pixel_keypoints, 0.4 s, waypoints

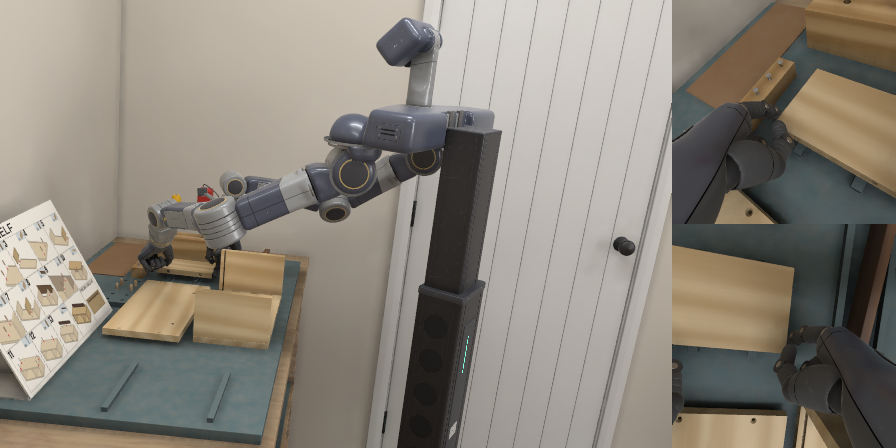R -353 115 1778, -46 83 -33, 28 49 83, 0, tips 33 78 95, 26 111 120, 5 40 64, -10 37 59, -22 38 55. L -462 137 1786, 23 86 45, 80 9 -59, 0, tips 33 -78 95, 28 -115 119, 5 -41 64, -10 -38 59, -22 -38 54. Base. Camera 678, 10 -96 -25

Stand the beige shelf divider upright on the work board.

R395481497371531496374537496t500500500i506495502m500500500r500500500l500500500 L320490497337547497334545497t500500501i503514504m500500500r500500500l500500500
